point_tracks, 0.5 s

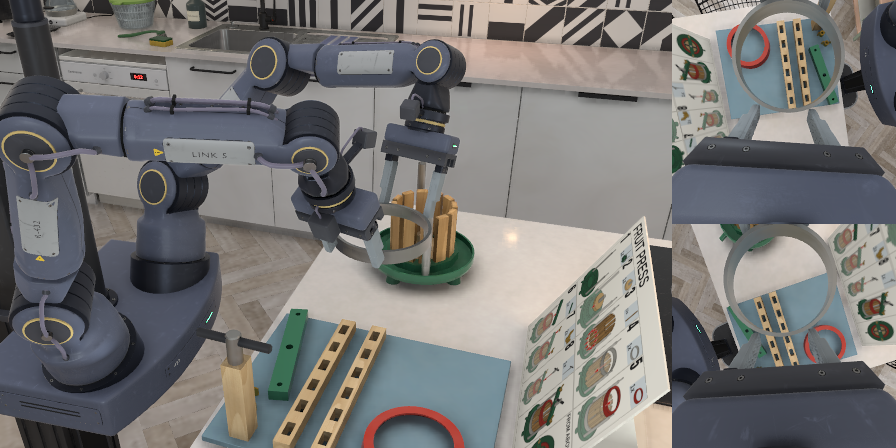R 24 37 958, 24 62 75, 84 26 -49, 68. L 113 -31 1075, -21 97 14, -84 -25 48, 68. Base. Camera 789, -1 -87 -49
0: (331.3, 194.2, 0.869)
1: (326.3, 240.6, 0.980)
2: (378.9, 257.8, 0.937)
10: (422.8, 129.6, 1.058)
11: (381.5, 197.1, 1.096)
12: (430.7, 210.4, 1.054)
base: (0.000, 0.000, 0.000)

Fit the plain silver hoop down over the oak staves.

0: (330.4, 189.9, 0.868)
1: (325.7, 236.3, 0.979)
2: (378.1, 253.3, 0.937)
10: (420.7, 127.4, 1.055)
11: (378.9, 195.0, 1.092)
12: (427.9, 208.4, 1.050)
